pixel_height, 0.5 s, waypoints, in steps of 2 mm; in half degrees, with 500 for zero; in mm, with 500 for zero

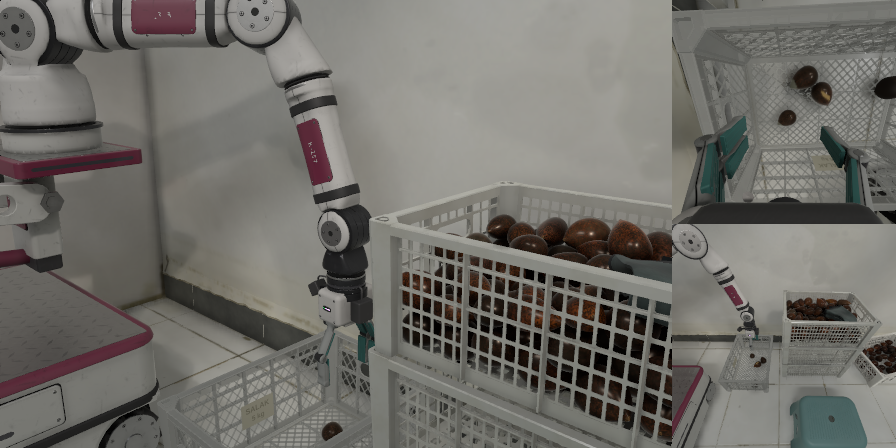R 14 500 909, 0 100 0, -74 1 -67, 91. Camera 658, 0 26 96, 100 1 0

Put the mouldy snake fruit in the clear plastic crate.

R346322120500500501529
